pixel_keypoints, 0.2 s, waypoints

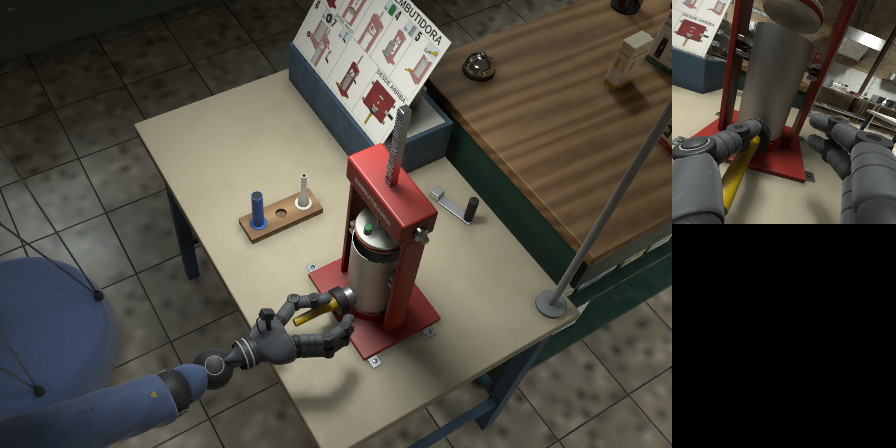R -6 179 1433, 85 -35 39, 52 54 -66, 62, tips 0 -42 176, 15 43 178, -15 42 178. Base. Camera 1387, 5 -58 -81

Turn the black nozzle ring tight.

R436660517477605518499642513t500499500i500500500m500500500 B500500500
